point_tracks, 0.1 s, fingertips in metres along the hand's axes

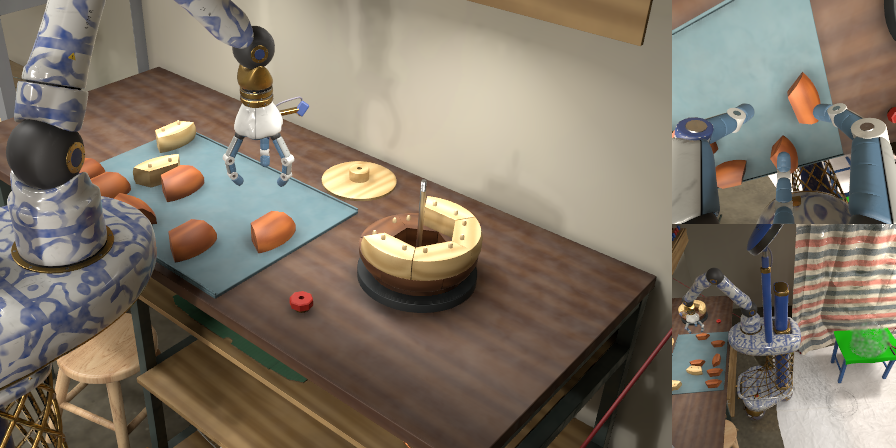R -142 -98 1594, 1 83 55, -6 55 -83, 76, tips 0 -46 147, 39 23 147, -40 23 146. Base. Camera 918, 1 -84 -54
0: (257.1, 114.6, 1.528)
1: (264.0, 159.4, 1.634)
2: (257.5, 184.4, 1.554)
3 thumb: (0.000, -0.046, 0.147)
4 index: (0.039, 0.023, 0.147)
5 middle: (-0.040, 0.023, 0.146)
base: (0.000, 0.000, 0.000)

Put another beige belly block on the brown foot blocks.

0: (237.6, 104.8, 1.576)
1: (240.6, 149.1, 1.682)
2: (242.3, 172.7, 1.602)
4 index: (0.039, 0.023, 0.146)
5 middle: (-0.040, 0.022, 0.146)
